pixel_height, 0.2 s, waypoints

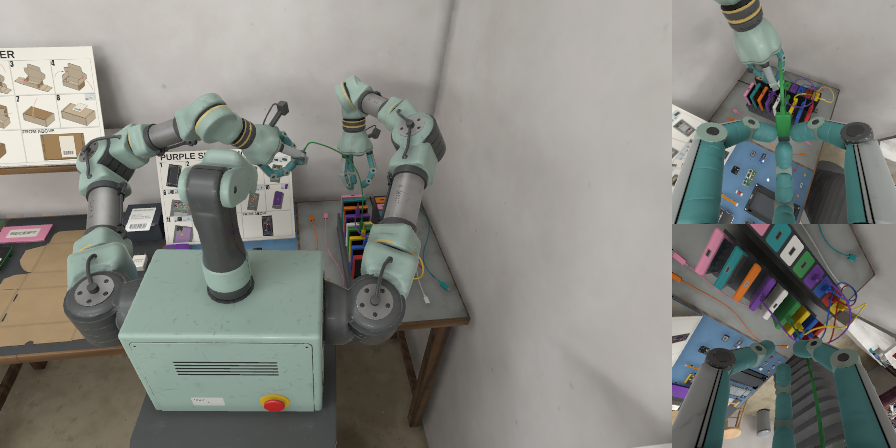R 67 698 978, 7 98 -20, 29 -22 -93, 24, tips 0 -20 147, 17 10 146, -18 10 147. L -79 556 856, 65 66 38, 72 -38 -58, 12, tips 0 16 133, 14 -9 133, -9 -5 130. Base. Camera 1002, 1 66 75, 100 -2 0

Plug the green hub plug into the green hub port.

R345165371506462521499t500501500i500500499m500500500 L294159454502500497488t500496498i497506497m500500500 B500500500
